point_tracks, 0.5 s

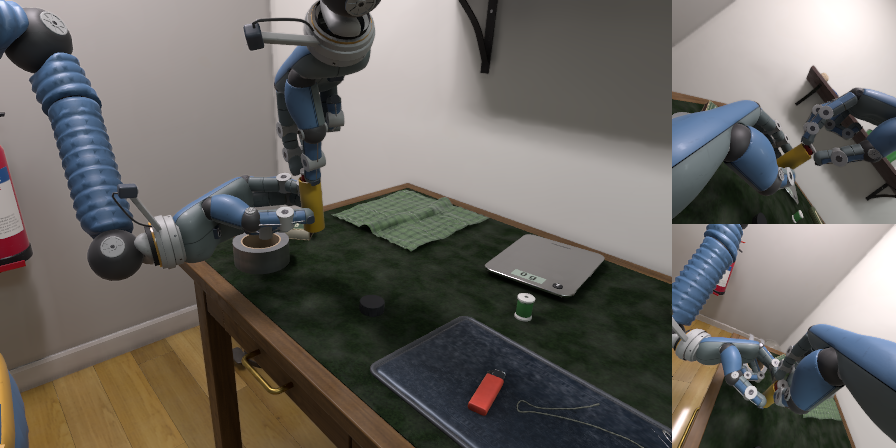R -45 -97 797, 4 86 50, -33 -47 82, 18, tips 27 53 198, 42 96 200, 11 97 199, -19 69 90. L -54 -28 843, 98 6 -17, -18 50 -85, 30, tips 27 -46 198, 42 -101 200, 11 -101 199, -19 -69 90. Camera 482, 0 -92 -40
0: (302.2, 89.3, 0.736)
1: (310.8, 167.6, 0.781)
2: (304.2, 159.1, 0.812)
3: (0.027, 0.053, 0.198)
4: (0.042, 0.096, 0.200)
5: (0.011, 0.097, 0.199)
6: (-0.019, 0.069, 0.090)
10: (237.3, 203.1, 0.864)
11: (300.1, 213.5, 0.822)
12: (306.9, 200.0, 0.864)
13: (0.027, -0.046, 0.198)
14: (0.042, -0.101, 0.200)
15: (0.011, -0.101, 0.199)
16: (-0.019, -0.069, 0.090)

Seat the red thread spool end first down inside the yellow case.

0: (302.4, 89.5, 0.737)
1: (311.3, 168.1, 0.780)
2: (303.6, 158.9, 0.814)
3: (0.027, 0.050, 0.198)
4: (0.042, 0.098, 0.200)
5: (0.011, 0.099, 0.200)
10: (237.4, 203.2, 0.864)
11: (301.2, 211.4, 0.828)
12: (306.0, 202.0, 0.858)
13: (0.031, -0.076, 0.189)
14: (0.039, -0.084, 0.194)
15: (0.010, -0.089, 0.195)
